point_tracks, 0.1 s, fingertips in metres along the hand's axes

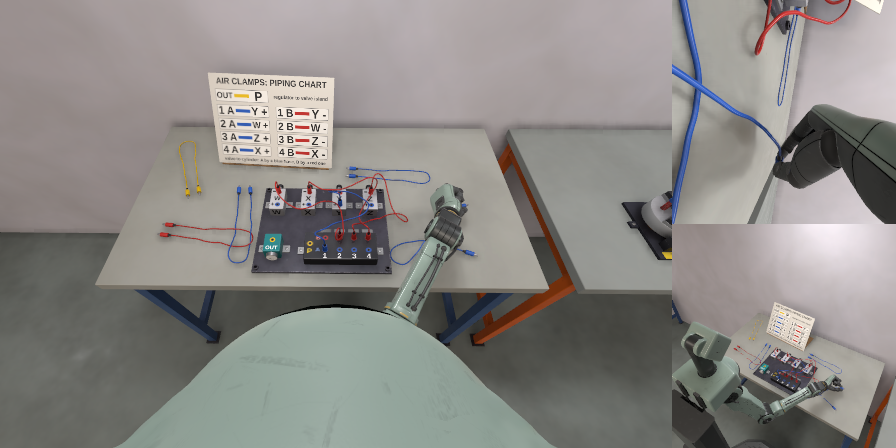R 388 -55 939, 80 3 61, -35 -79 50, 0, tips 19 43 149, 22 71 151, 8 54 76, -13 51 67. Base. Head 0 56. Camera 811, 0 -56 -83
0: (436.4, 202.7, 0.867)
1: (460.9, 207.8, 0.934)
2: (457.3, 202.8, 0.944)
3 thumb: (0.019, 0.043, 0.149)
4 index: (0.022, 0.071, 0.151)
5 middle: (0.008, 0.054, 0.076)
6 ring: (-0.013, 0.051, 0.067)
base: (0.000, 0.000, 0.000)
head: (0.001, 0.977)

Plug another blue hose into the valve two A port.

0: (434.1, 196.7, 0.852)
1: (459.4, 204.7, 0.918)
2: (456.2, 199.7, 0.928)
3 thumb: (0.020, 0.052, 0.146)
4 index: (0.023, 0.060, 0.148)
6 ring: (-0.013, 0.050, 0.068)
